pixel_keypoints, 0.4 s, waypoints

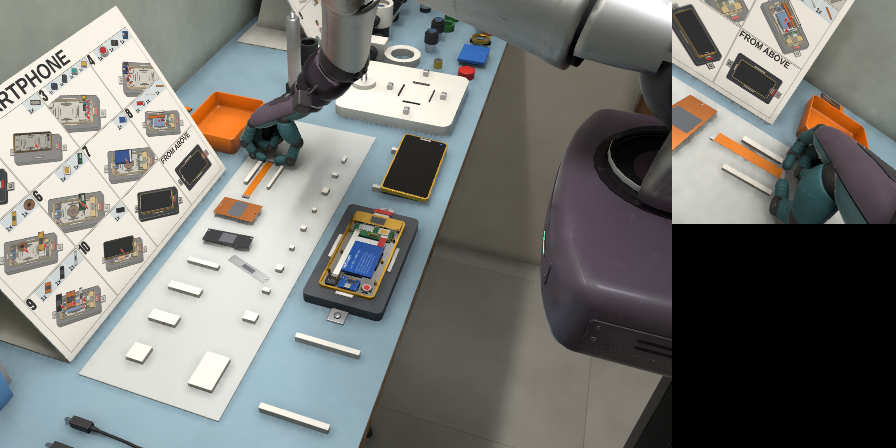R -110 -101 1133, -5 82 57, -94 -23 24, 4, tips 18 33 106, 18 61 108, 7 43 74, -10 40 66, -22 39 59. Camera 674, 1 -75 -66

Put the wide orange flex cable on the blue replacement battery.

R435313500440412501429409500t500505500i500495500m500500500r500500500l500501499
